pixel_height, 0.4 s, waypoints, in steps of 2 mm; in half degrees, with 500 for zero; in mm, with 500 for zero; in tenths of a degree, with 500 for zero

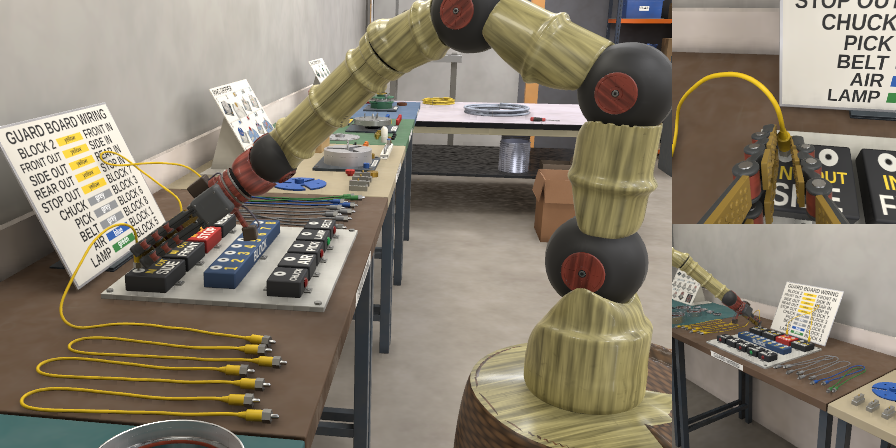R -324 384 1211, -81 59 1, 1 0 100, 12. Base. Camera 1322, 0 27 96, 100 -1 0

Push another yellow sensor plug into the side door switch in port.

R149257462499500499488 B500500500
